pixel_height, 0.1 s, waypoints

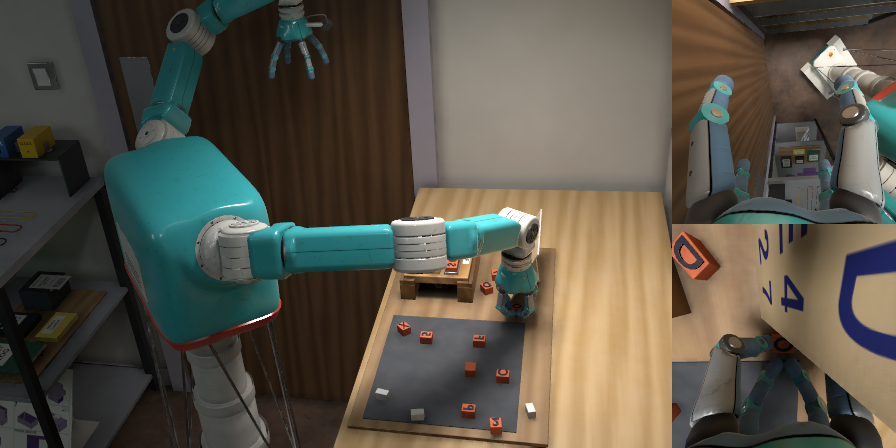R 265 1065 1416, 1 100 7, 50 5 -86, 19, tips 0 -24 122, 22 0 122, 0 9 118, -11 0 118. L -165 674 1962, 0 100 0, 44 0 -90, 126, tips 0 73 123, 73 0 123, 0 -73 123, -73 0 123. Base. Camera 1092, -5 50 87, 99 11 0

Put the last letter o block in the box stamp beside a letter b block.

R515307041500501500485t500507498i490500496m500499499r500500500 L298066418 B500500500
